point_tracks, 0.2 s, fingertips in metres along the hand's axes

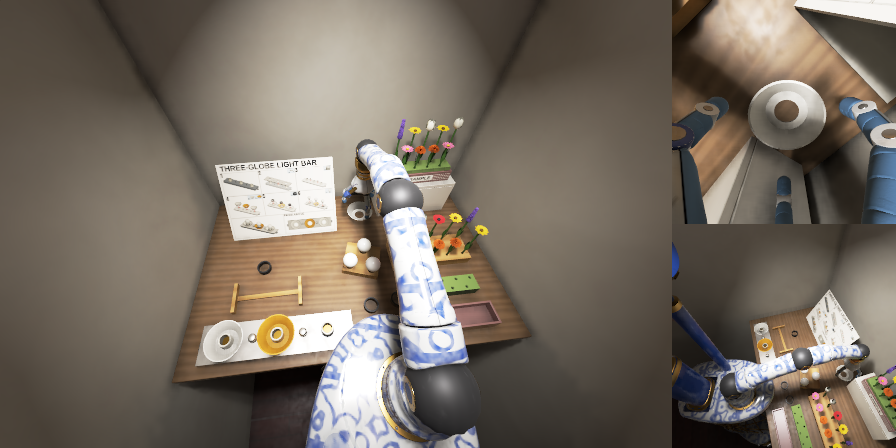R 104 -86 948, 1 61 79, -27 -76 59, 124, tips 0 -70 147, 60 35 147, -60 35 147. Base. Camera 777, 0 -61 -79
0: (362.6, 180.4, 0.853)
1: (366.0, 215.1, 0.906)
2: (354.6, 190.5, 0.991)
3 thumb: (0.000, -0.070, 0.147)
4 index: (0.060, 0.035, 0.147)
5 middle: (-0.060, 0.035, 0.147)
base: (0.000, 0.000, 0.000)

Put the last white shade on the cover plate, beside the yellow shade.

0: (362.2, 181.4, 0.859)
1: (365.7, 215.8, 0.912)
2: (354.3, 191.3, 0.997)
5 middle: (-0.061, 0.035, 0.147)
